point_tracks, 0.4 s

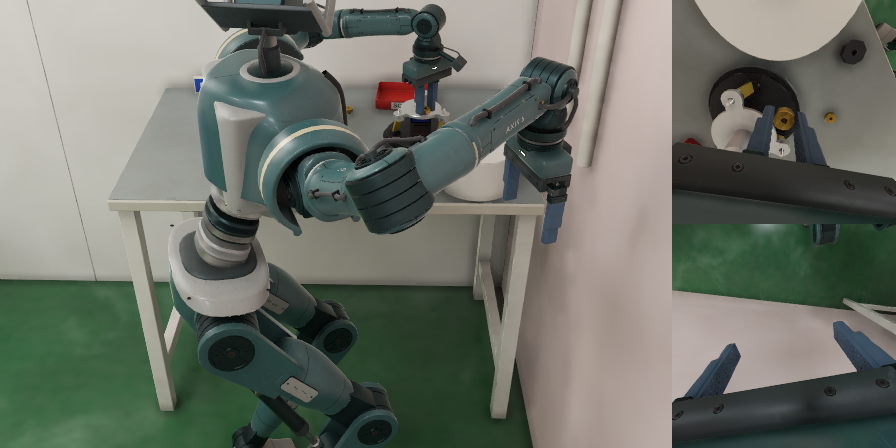R 288 -17 1172, 2 82 57, -29 -54 79, 110. L 209 -272 1836, 3 82 58, -81 36 -47, 24. Base. Camera 977, -2 -82 -57
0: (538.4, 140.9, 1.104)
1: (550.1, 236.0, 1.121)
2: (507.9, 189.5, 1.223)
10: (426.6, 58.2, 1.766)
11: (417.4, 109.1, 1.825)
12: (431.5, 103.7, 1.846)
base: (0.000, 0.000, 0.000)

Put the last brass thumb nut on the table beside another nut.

0: (538.5, 140.7, 1.103)
1: (550.2, 235.8, 1.121)
2: (507.9, 189.4, 1.223)
10: (399.0, 88.5, 1.745)
11: (390.6, 137.4, 1.810)
12: (404.8, 135.3, 1.817)
